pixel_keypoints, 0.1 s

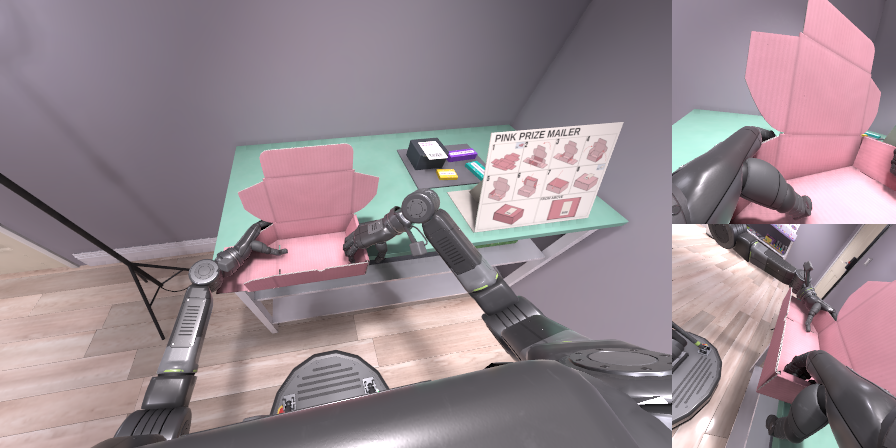R 84 97 633, 0 67 74, -100 -3 3, 56, tips 16 14 124, 21 83 126, 4 86 125, -12 94 122, -27 91 109. L -166 41 687, 81 7 58, 8 97 -23, 73, tips 26 -3 123, 21 -92 126, 4 -92 126, -12 -93 122, -27 -95 107. Base. Head -10 50. Camera 1390, 1 -62 -78

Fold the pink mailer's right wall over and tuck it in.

R534507513540549508518550502t500507500i500494500m500493500r500498500l500500500 L407520513448548510447497514t485513497i500500500r500500500l499500499 B500500500
